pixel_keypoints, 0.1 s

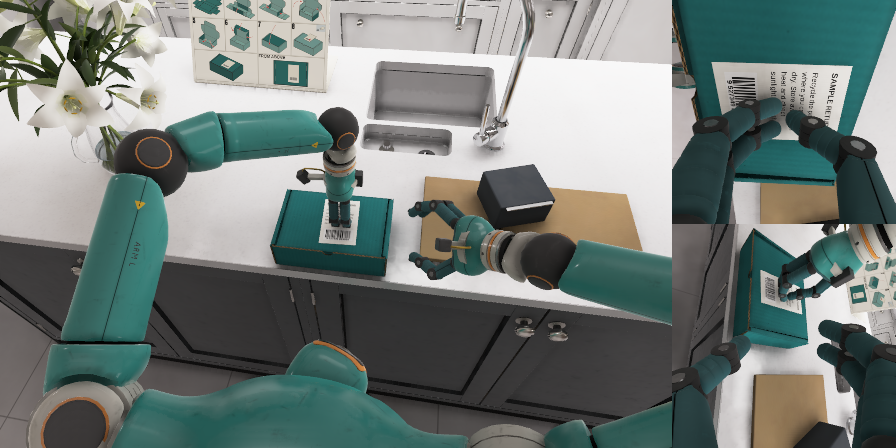R 142 20 766, -57 -12 81, 7 -99 -9, 59, tips 0 -39 146, 12 38 147, -12 38 147. L 15 -18 935, 5 60 80, 14 -80 59, 3, tips 0 10 145, 12 -10 147, -12 -10 146. Base. Camera 824, -5 -60 -80

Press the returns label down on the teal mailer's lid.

R641532499581553499585479499t500499500i500500500m500501500 L504429504507480505504496501t500501500i500500500m500499501 B500500500
